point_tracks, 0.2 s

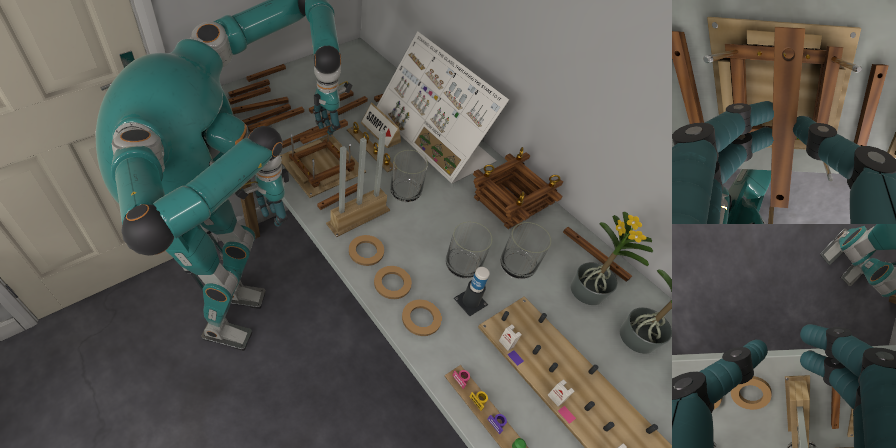R -153 -21 1268, -2 64 77, -53 -66 53, 25, tips 0 -22 146, 12 21 147, -12 20 146. L -25 -290 1557, -1 63 78, 54 66 -52, 12, tips 0 15 145, 12 -14 146, -12 -14 146. Base. Camera 1178, 1 -63 -78
0: (268.6, 180.2, 1.175)
1: (277.0, 220.5, 1.255)
2: (268.3, 208.4, 1.280)
3: (0.000, -0.022, 0.146)
4: (0.012, 0.021, 0.147)
5: (-0.012, 0.020, 0.146)
10: (326.6, 93.9, 1.464)
11: (329.5, 129.7, 1.549)
12: (323.9, 123.8, 1.565)
13: (0.000, 0.015, 0.145)
14: (0.012, -0.014, 0.146)
15: (-0.012, -0.014, 0.146)
base: (0.000, 0.000, 0.000)

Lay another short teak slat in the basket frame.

0: (268.6, 180.2, 1.175)
1: (277.0, 220.5, 1.256)
2: (268.4, 208.5, 1.280)
3: (0.000, -0.021, 0.146)
5: (-0.012, 0.021, 0.146)
10: (327.6, 97.0, 1.461)
11: (329.1, 131.4, 1.549)
12: (325.6, 127.5, 1.560)
13: (0.000, -0.010, 0.131)
14: (0.012, 0.006, 0.137)
15: (-0.012, 0.006, 0.137)
